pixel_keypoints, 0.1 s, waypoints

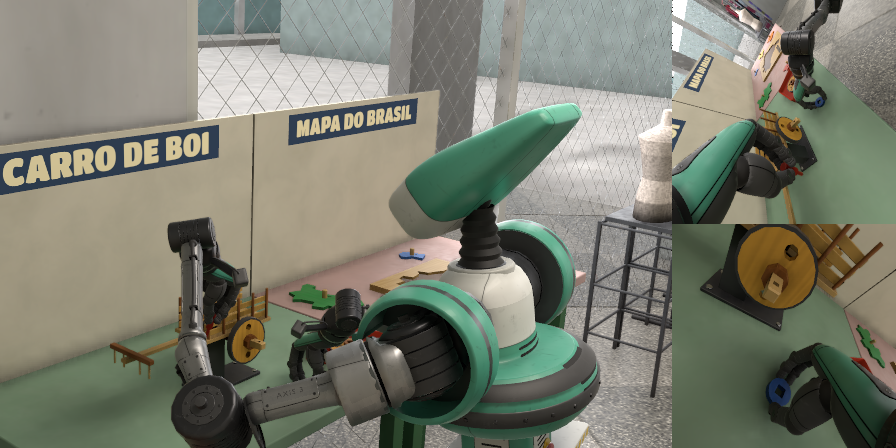R -60 327 1807, -5 96 27, -59 -24 77, 31, tips 16 25 124, 24 71 125, 6 71 125, -10 40 58, -21 40 53. L -220 164 1579, -31 83 46, -57 22 -79, 1, tips 15 -38 124, 23 -52 125, 5 -57 125, -10 -43 56, -22 -42 51. Camera 817, 4 -96 -27

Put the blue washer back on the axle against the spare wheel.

R472651499475738502465727496t501517496i499490498m500491497r500501499l500501499 L393554500374638501380634499t498488496i500501500m501512494r500500500l500500500
